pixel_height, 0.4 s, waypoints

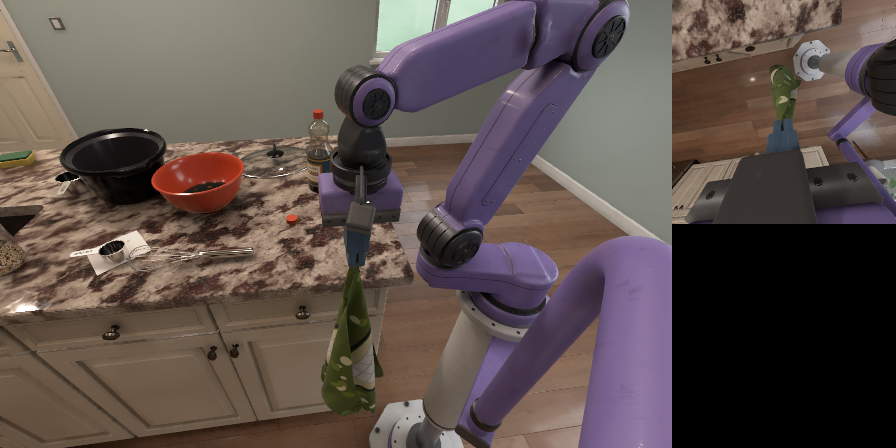R 28 303 309, 0 100 0, 99 0 12, 2. Camera 524, 0 62 78, 100 0 0

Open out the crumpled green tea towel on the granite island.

R355253222500500500503
